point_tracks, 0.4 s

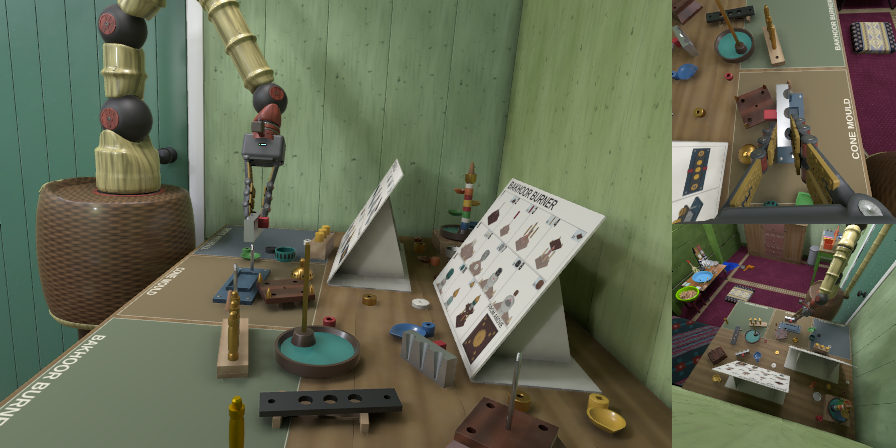R -174 -27 1015, -7 95 -29, -100 -6 1, 19. Base. Camera 374, 6 -97 -22
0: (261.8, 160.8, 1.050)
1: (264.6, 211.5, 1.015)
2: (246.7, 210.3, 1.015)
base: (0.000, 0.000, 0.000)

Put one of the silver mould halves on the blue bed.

0: (258.0, 182.1, 1.059)
1: (257.8, 232.8, 1.023)
2: (244.7, 231.9, 1.024)
